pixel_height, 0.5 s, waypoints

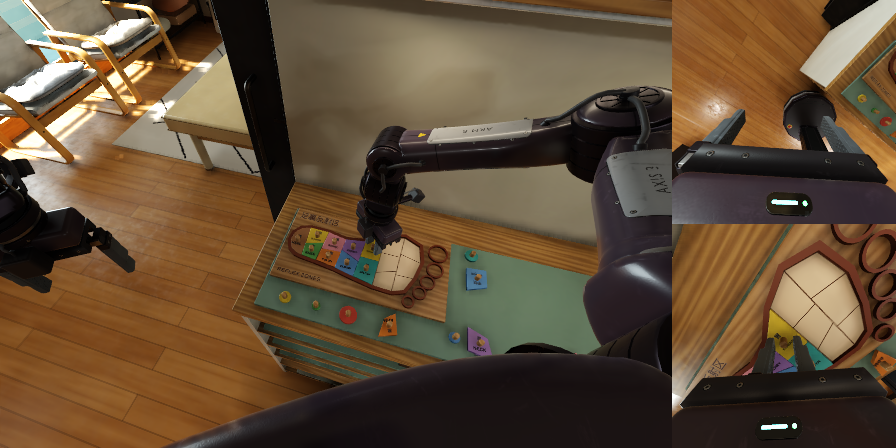R 94 632 388, 1 100 0, 47 -1 -88, 26. L -384 424 208, 0 100 0, 96 0 29, 110. Base. Camera 679, 0 81 58, 100 0 0

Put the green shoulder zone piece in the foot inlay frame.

R433247082500486501500 L085273256500500500500 B500500500
